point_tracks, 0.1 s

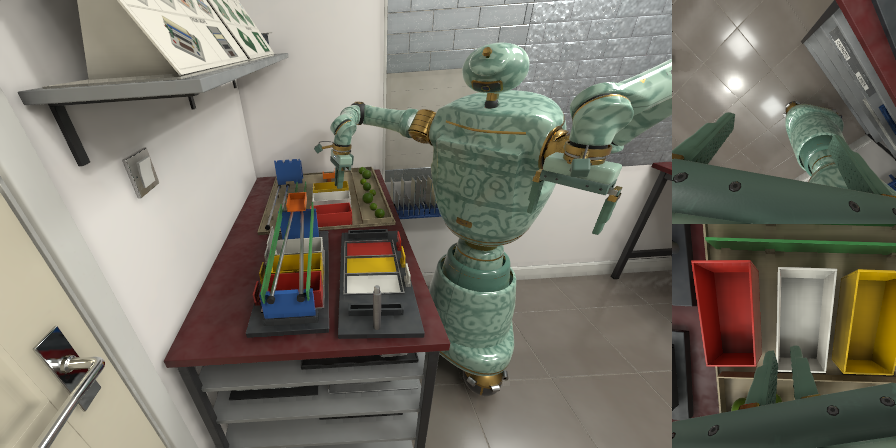R 10 -152 1204, -8 87 48, -30 -48 83, 17. L 469 -15 652, 5 87 50, -62 -36 69, 110. Base. Camera 592, -6 -86 -50
0: (340.3, 152.0, 1.146)
1: (339.1, 184.8, 1.189)
2: (336.2, 181.2, 1.219)
10: (581.7, 159.5, 0.593)
11: (529.2, 205.6, 0.697)
12: (600.3, 227.3, 0.607)
base: (0.000, 0.000, 0.000)

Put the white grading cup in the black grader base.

0: (333.6, 150.8, 1.190)
1: (330.8, 182.3, 1.233)
2: (330.0, 178.8, 1.265)
10: (581.8, 159.6, 0.592)
11: (529.3, 205.8, 0.697)
12: (600.5, 227.5, 0.607)
